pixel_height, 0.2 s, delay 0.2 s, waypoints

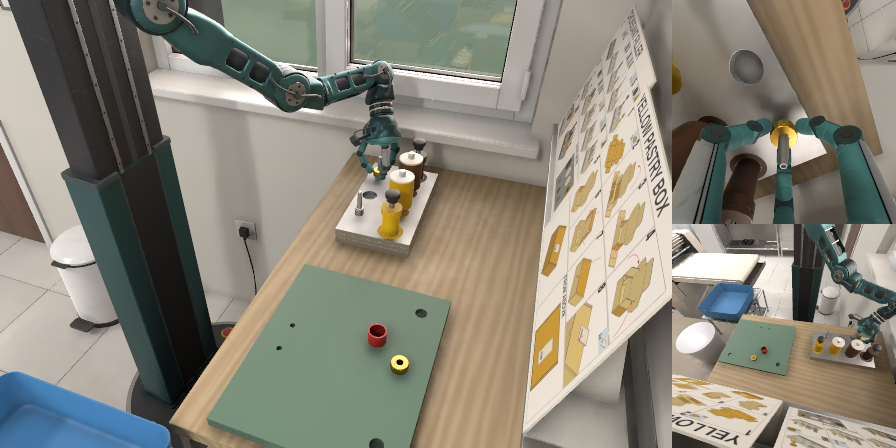R 111 740 1187, 0 100 0, -18 0 98, 33, tips 0 -25 152, 21 12 152, -21 12 152. Base. Camera 810, 0 61 79, 100 1 0

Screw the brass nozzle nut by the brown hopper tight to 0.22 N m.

R379169069500408500503t500500501i501501500m498501499 B500500500
